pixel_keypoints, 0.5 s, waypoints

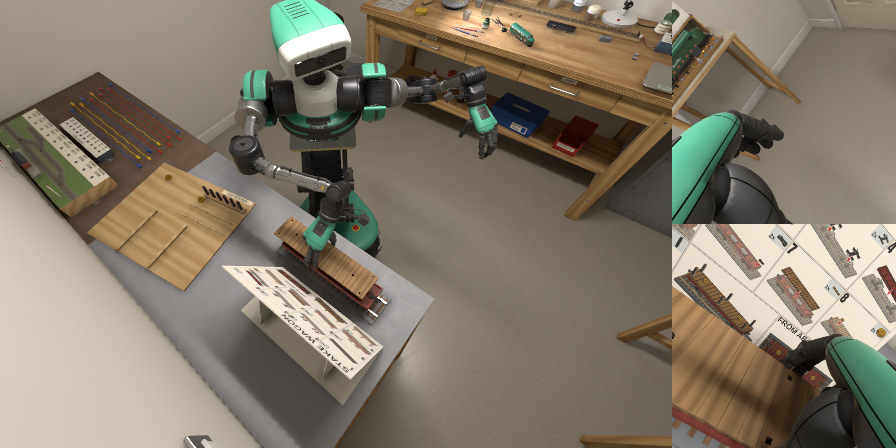R -39 92 983, 4 54 84, -63 67 -40, 78, tips 15 1 124, 24 95 126, 6 95 125, -10 42 56, -22 42 50. L 476 -277 1104, 5 54 84, -44 -74 51, 96, tips 15 12 123, 21 -106 124, 4 -106 125, -13 -107 122, -28 -104 102. Base. Camera 1826, -5 -55 -84

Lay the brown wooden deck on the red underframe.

R490524499501539496483568502t501525499i500488501m500487499r500500500l501500500 L645338500623366500645396500
